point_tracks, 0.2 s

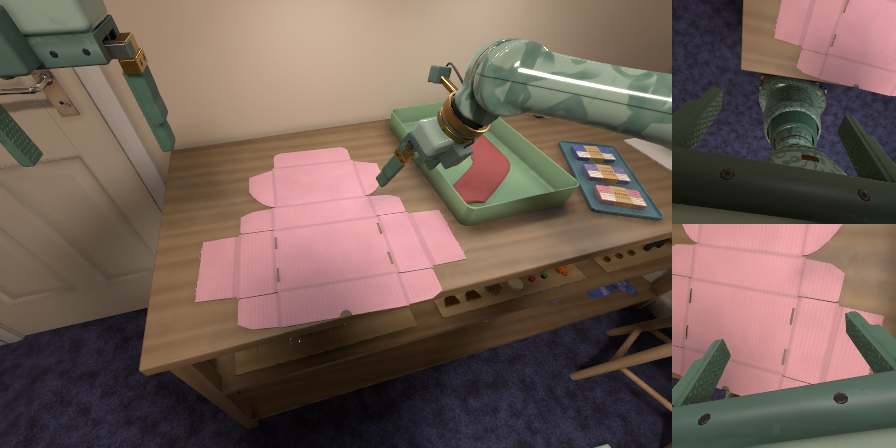R 129 -95 541, -34 38 86, 82 -32 47, 110. L -223 -76 284, 0 66 75, 98 -15 13, 110. Base. Head -11 48. Camera 1318, 0 -66 -75
0: (453.9, 124.9, 0.438)
1: (380.3, 178.4, 0.510)
2: (432.6, 160.9, 0.571)
10: (-16.7, -20.8, 0.194)
11: (168.3, 134.0, 0.292)
12: (17.5, 149.7, 0.276)
base: (0.000, 0.000, 0.000)
head: (-0.193, 0.845)

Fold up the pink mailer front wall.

10: (24.7, 5.9, 0.209)
11: (166.9, 146.1, 0.306)
12: (69.0, 156.9, 0.294)
